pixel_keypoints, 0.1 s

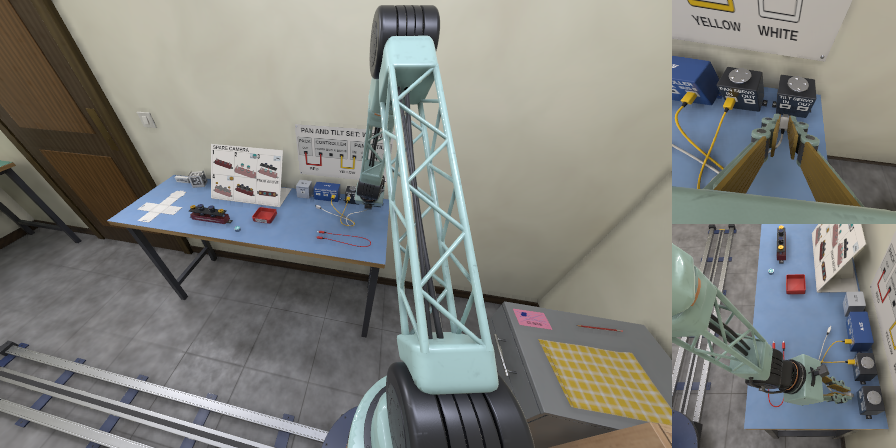R 176 -109 1235, 14 9 99, 98 13 -15, 16. Base. Camera 789, 0 -76 -65

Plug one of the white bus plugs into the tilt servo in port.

R533460502531467500535467503 B500500500
